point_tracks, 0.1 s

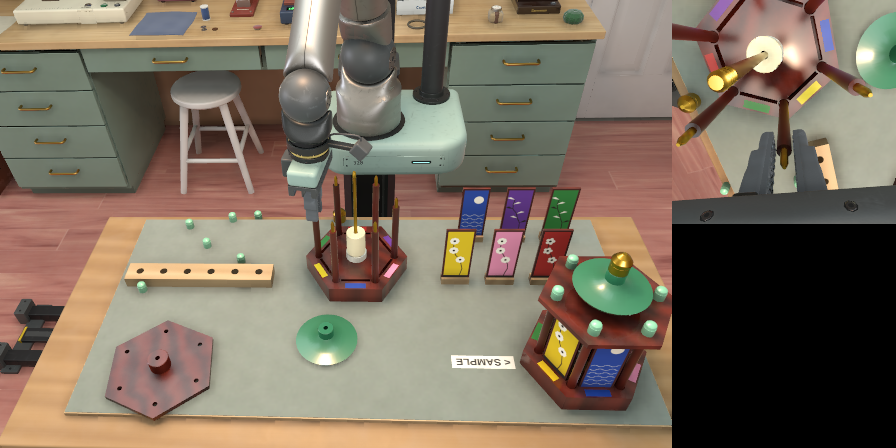R -38 -25 1012, 3 74 67, -22 66 -71, 15. Camera 820, -4 -74 -67
0: (308.7, 152.1, 0.931)
1: (315.5, 202.4, 1.024)
2: (310.5, 215.4, 0.999)

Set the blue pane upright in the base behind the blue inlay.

0: (307.7, 139.5, 0.915)
1: (314.6, 191.9, 1.008)
2: (309.5, 204.8, 0.983)
